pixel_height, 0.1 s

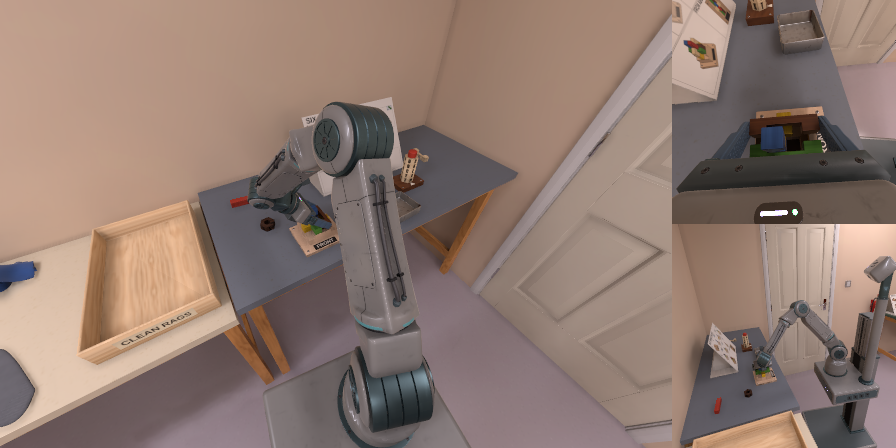R -54 558 593, 61 71 37, 51 0 -86, 95. Base. Camera 635, 0 71 70, 100 0 0

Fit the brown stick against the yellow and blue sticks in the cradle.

R319215072500500500490
